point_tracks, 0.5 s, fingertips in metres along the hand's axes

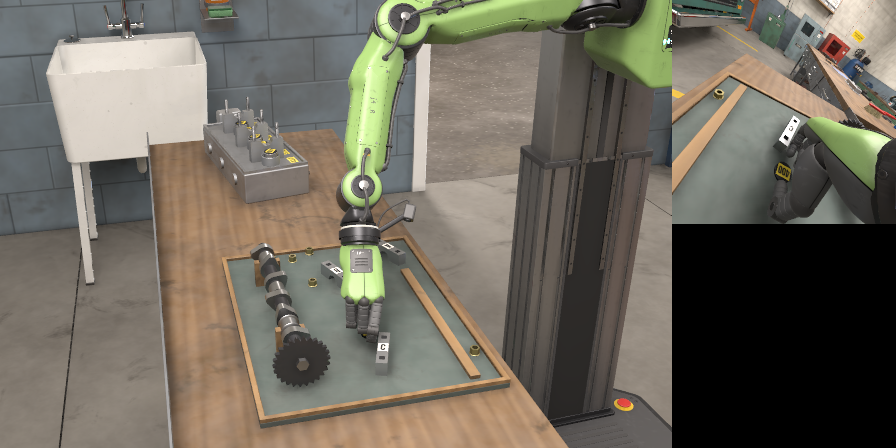R 54 170 1246, 2 90 44, -2 44 -90, 23, tips 17 21 107, 17 74 107, 6 44 74, -10 41 66. Base. Camera 1562, -1 -90 -43
0: (369.2, 264.3, 1.193)
1: (369.3, 323.5, 1.265)
2: (369.9, 338.9, 1.227)
3 thumb: (0.017, 0.021, 0.107)
4 index: (0.017, 0.074, 0.107)
5 middle: (0.006, 0.044, 0.074)
6 ring: (-0.010, 0.041, 0.066)
base: (0.000, 0.000, 0.000)

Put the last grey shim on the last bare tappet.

0: (369.4, 267.9, 1.196)
1: (371.6, 327.2, 1.267)
2: (366.9, 342.3, 1.229)
3 thumb: (0.017, 0.020, 0.107)
5 middle: (0.006, 0.044, 0.075)
6 ring: (-0.010, 0.040, 0.065)
